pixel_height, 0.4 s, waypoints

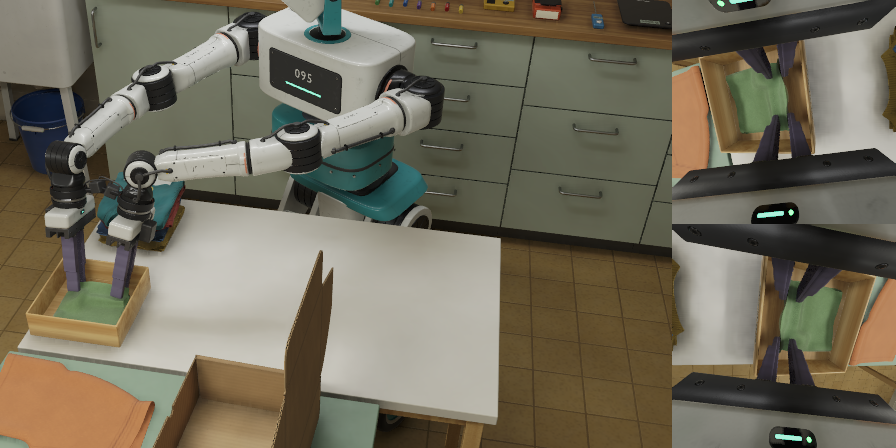R -480 1153 1350, 1 96 -28, -15 -28 -95, 16. L -391 1154 1335, -22 95 -23, 16 27 95, 16. Base. Camera 1184, 2 59 81, 100 -3 0

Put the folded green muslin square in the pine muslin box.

R075281033500500500500 L119287033500500500500 B500500500
